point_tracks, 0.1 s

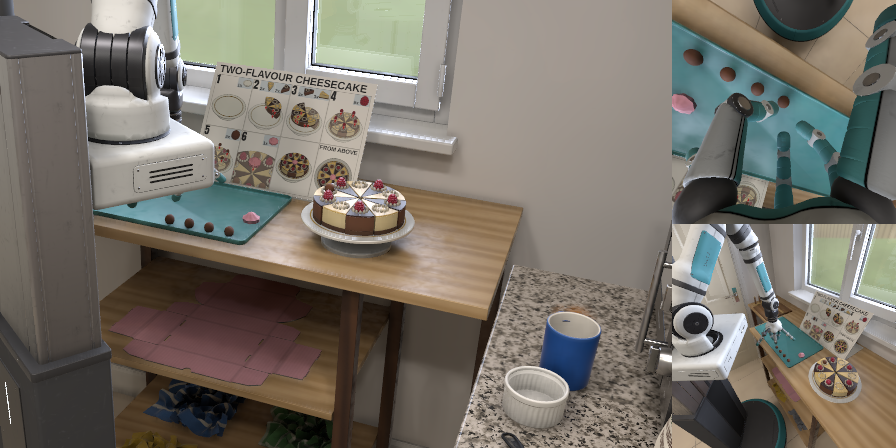R -355 -69 1701, -6 91 41, -72 -32 62, 32, tips 0 -24 146, 113 -37 129, 14 19 146, -14 19 146, -113 -37 129. Base. Camera 727, 6 -91 -41
0: (166.2, 136.7, 1.652)
1: (175.0, 194.4, 1.685)
2: (160.6, 187.1, 1.717)
3: (0.000, -0.024, 0.146)
4: (0.113, -0.037, 0.129)
5: (0.014, 0.019, 0.146)
6: (-0.014, 0.019, 0.146)
7: (-0.113, -0.037, 0.129)
base: (0.000, 0.000, 0.000)

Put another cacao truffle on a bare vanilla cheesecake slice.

0: (166.4, 136.6, 1.652)
1: (175.1, 194.3, 1.685)
2: (160.6, 187.0, 1.717)
6: (-0.015, 0.019, 0.146)
